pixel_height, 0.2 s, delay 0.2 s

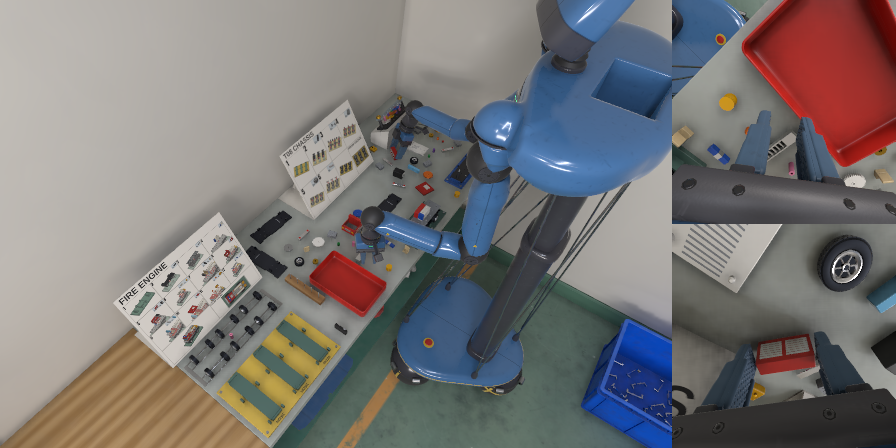R 267 1417 1545, -25 97 -7, 26 0 -97, 62. L 113 1340 915, 0 100 0, -100 0 -6, 29. Base. Camera 1444, 0 78 62, 100 0 0

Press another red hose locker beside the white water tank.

R395150025500500500484 L368258104 B500500500
